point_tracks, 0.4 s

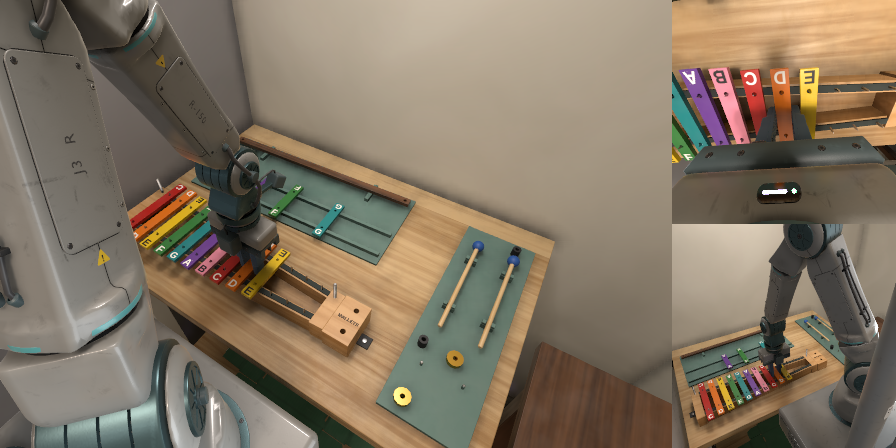R -154 73 703, -1 69 73, 85 39 -36, 20. Camera 1436, 1 -68 -73
0: (240.0, 217.2, 0.615)
1: (243.0, 258.0, 0.710)
2: (259.8, 267.3, 0.695)

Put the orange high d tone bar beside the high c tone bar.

0: (240.1, 217.5, 0.616)
1: (244.5, 259.0, 0.709)
2: (258.4, 266.6, 0.697)
